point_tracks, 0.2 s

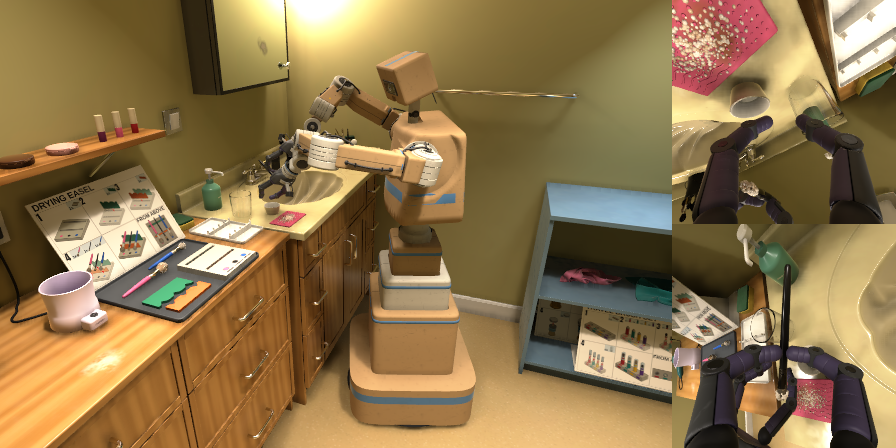R -252 -194 1640, -71 70 13, 45 29 84, 3, tips 0 -10 130, 0 10 130. L -251 -102 1595, -59 51 62, -75 -6 -66, 26, tips 0 22 146, 0 -21 147. Base. Camera 640, -1 -91 -41
0: (290.1, 148.5, 1.624)
1: (266.2, 170.2, 1.630)
2: (269.7, 172.6, 1.650)
3: (0.000, -0.010, 0.130)
4: (0.000, 0.010, 0.130)
10: (283.3, 176.2, 1.520)
11: (260.8, 194.4, 1.579)
12: (271.6, 195.7, 1.610)
13: (0.000, 0.022, 0.146)
14: (0.000, -0.021, 0.147)
base: (0.000, 0.000, 0.000)

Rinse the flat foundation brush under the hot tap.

0: (290.6, 148.0, 1.629)
1: (267.0, 169.8, 1.636)
2: (270.0, 171.9, 1.652)
3: (0.000, -0.002, 0.124)
4: (0.000, -0.002, 0.123)
10: (283.9, 175.4, 1.524)
11: (261.4, 193.6, 1.583)
12: (272.1, 195.0, 1.614)
base: (-0.012, -0.039, -0.083)
